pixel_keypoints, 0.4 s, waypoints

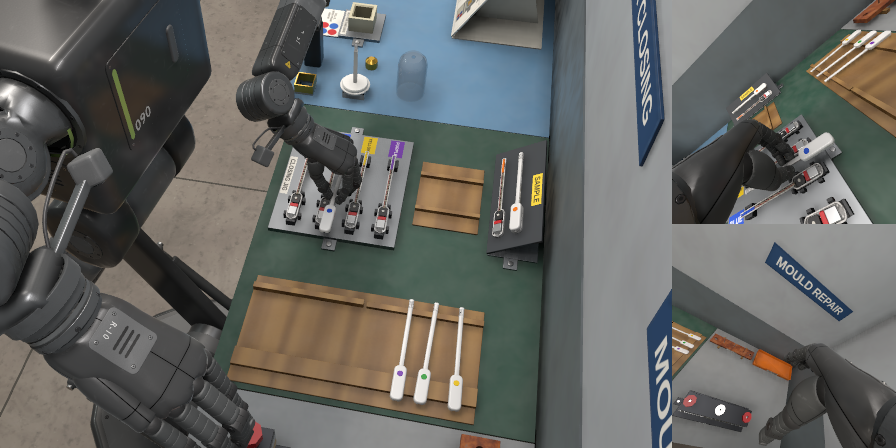R -132 148 650, 0 60 80, 93 28 -22, 96, tips 15 -12 123, 21 106 124, 4 106 125, -13 107 122, -28 104 102. L -3 -53 1350, 4 62 78, -98 -13 16, 4, tips 15 -37 125, 24 -56 126, 7 -56 125, -10 -41 59, -22 -40 53. Base. Camera 1102, 0 -60 -80

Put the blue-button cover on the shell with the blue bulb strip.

R314658501281730500404799500 L489359528487430526497432527t501491498i499503499m500503499r500500500l500500500 B500500500
